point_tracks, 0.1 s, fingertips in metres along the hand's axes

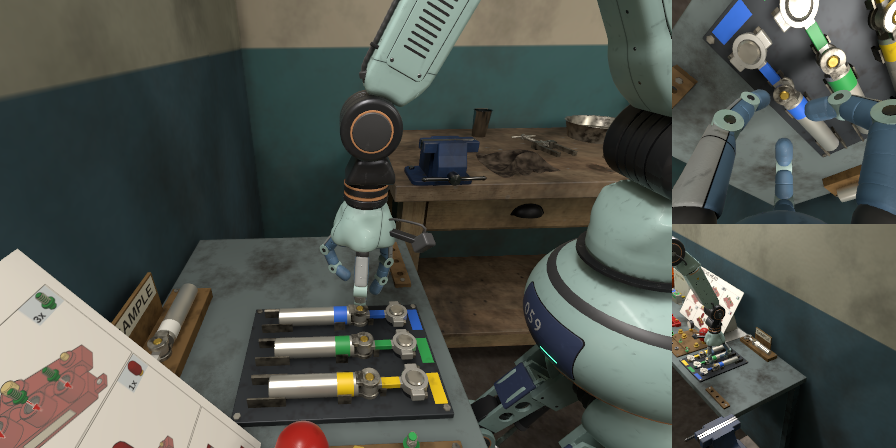R 39 99 548, -1 87 49, -91 19 -36, 39, tips 0 -24 154, 25 14 131, -25 15 130. Base. Camera 432, -1 -88 -48
0: (363.5, 218.5, 0.490)
1: (376.4, 281.2, 0.559)
2: (343.0, 290.9, 0.538)
3 thumb: (0.000, -0.024, 0.154)
4 index: (0.025, 0.014, 0.131)
5 middle: (-0.025, 0.015, 0.130)
base: (0.000, 0.000, 0.000)

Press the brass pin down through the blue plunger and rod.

0: (363.5, 218.6, 0.490)
1: (402.6, 273.7, 0.576)
2: (313.1, 299.7, 0.520)
3 thumb: (0.000, -0.077, 0.149)
4 index: (0.068, 0.039, 0.147)
5 middle: (-0.068, 0.039, 0.147)
